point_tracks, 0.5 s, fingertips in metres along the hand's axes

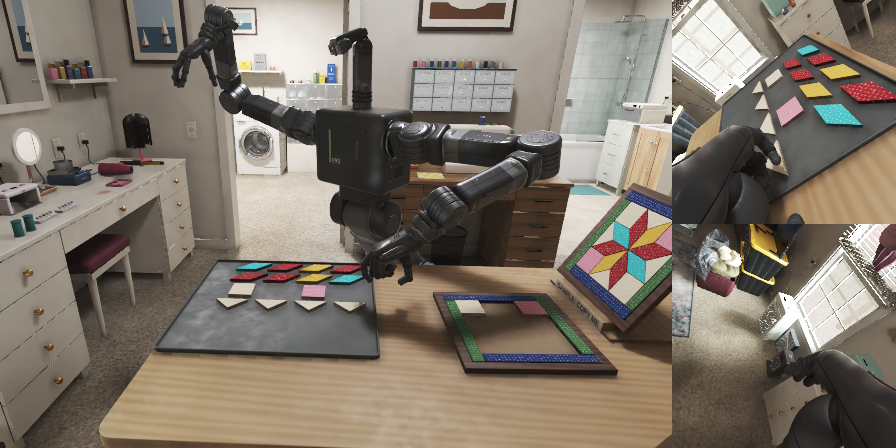R -435 -445 1295, -1 94 35, -67 25 -69, 96, tips 15 -12 123, 21 106 124, 4 106 125, -13 107 122, -28 104 102. L 114 135 951, -7 94 35, 100 8 1, 38, tips 15 -11 114, 15 -83 115, 7 -44 74, -9 -40 66, -22 -39 59. Base. Camera 514, 1 -94 -35
0: (193.1, 40.6, 1.253)
1: (213.5, 81.9, 1.335)
2: (180.1, 82.3, 1.255)
3 thumb: (0.015, -0.012, 0.123)
4 index: (0.021, 0.106, 0.124)
5 middle: (0.004, 0.106, 0.125)
6 ring: (-0.013, 0.107, 0.122)
7 little: (-0.028, 0.104, 0.102)
10: (390.3, 233.2, 0.909)
11: (396.5, 282.1, 0.951)
12: (371.6, 280.2, 0.951)
13 thumb: (0.015, -0.011, 0.114)
14 index: (0.015, -0.083, 0.115)
15 middle: (0.007, -0.044, 0.074)
16 ring: (-0.009, -0.040, 0.066)
17 little: (-0.022, -0.039, 0.059)
base: (0.000, 0.000, 0.000)

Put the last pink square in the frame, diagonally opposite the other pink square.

0: (192.9, 40.6, 1.253)
1: (213.3, 81.9, 1.335)
2: (179.9, 82.4, 1.254)
10: (333.0, 230.7, 0.929)
11: (344.1, 278.5, 0.970)
12: (319.5, 277.5, 0.971)
17 little: (-0.021, -0.039, 0.060)
